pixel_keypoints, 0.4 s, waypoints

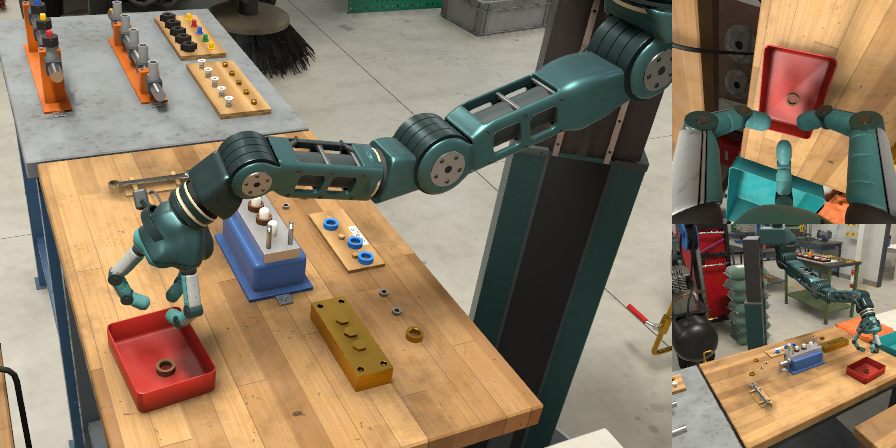R -230 114 1051, -25 84 48, 95 12 28, 33, tips 0 -25 136, 21 12 137, -21 12 136. Base. Camera 807, 9 -83 -55

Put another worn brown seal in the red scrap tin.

R375424571348521585384540563t500500500i500500500m500500500
